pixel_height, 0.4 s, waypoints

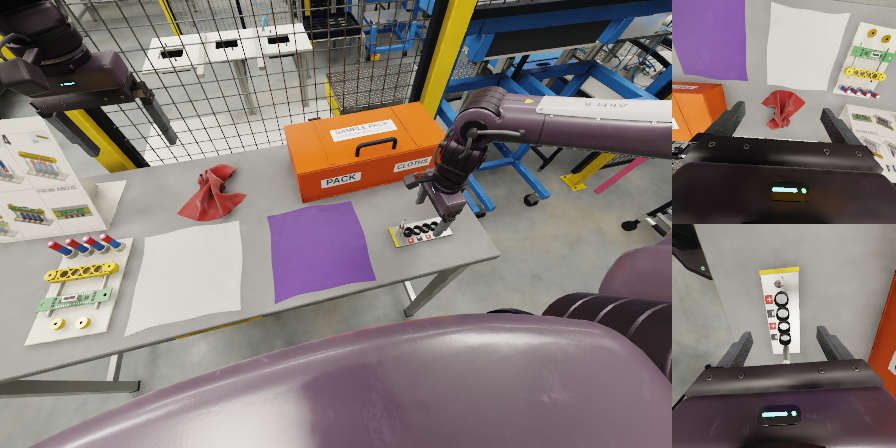R 240 533 364, 0 100 -1, -25 1 97, 93. L -336 274 334, 0 100 0, -97 0 -25, 110. Base. Head -14 57. Camera 618, 0 84 54, 100 0 0

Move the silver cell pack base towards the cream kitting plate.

R420229015500500500501 L130141344500500500500 B500500500 E500500
